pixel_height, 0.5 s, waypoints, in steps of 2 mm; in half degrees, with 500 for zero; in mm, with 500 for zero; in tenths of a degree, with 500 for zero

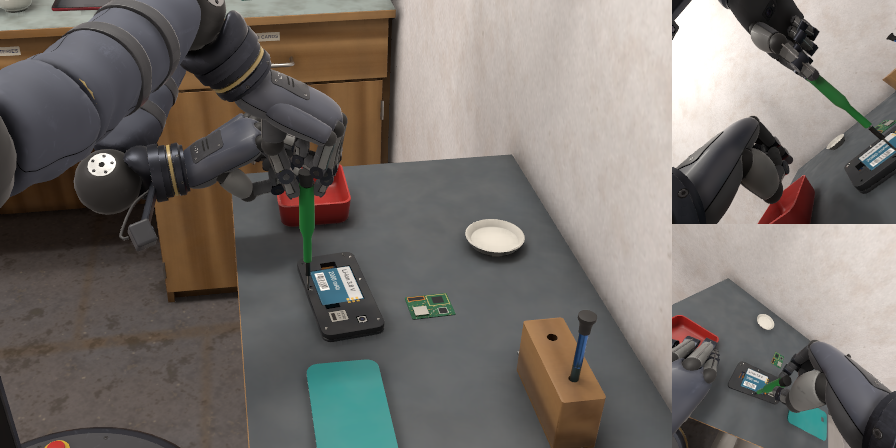R -34 463 764, -1 100 1, 99 1 10, 3, tips 15 35 125, 15 61 125, 7 45 62, -10 43 56, -22 42 51. L -41 525 882, 80 54 26, -55 83 -1, 0, tips 21 -44 80, 18 -46 124, 6 -43 74, -10 -40 66, -22 -39 59. Base. Camera 1489, 0 56 83, 100 1 0

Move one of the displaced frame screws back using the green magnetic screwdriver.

R304184513500500500497t501511497i502489496m500500500r500499500l501500500 L302178482t500500500i500499501m500500500r500500500 B500500500
